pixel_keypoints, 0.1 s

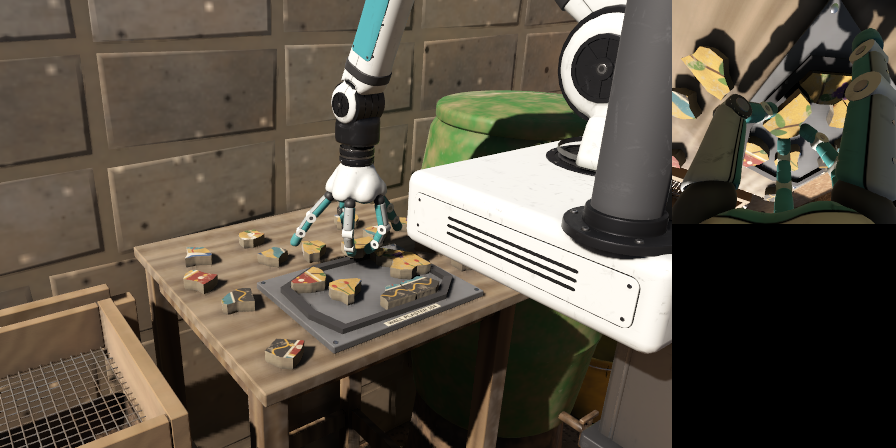R 34 33 1062, -1 93 37, 37 35 -86, 37, tips 0 -26 146, 102 -33 138, 17 22 146, -16 21 147, -102 -32 138. Base. Camera 488, 1 -93 -37

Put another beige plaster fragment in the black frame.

R519431499514519494523533506t500503499i499500500m498498500r502497499l500500500
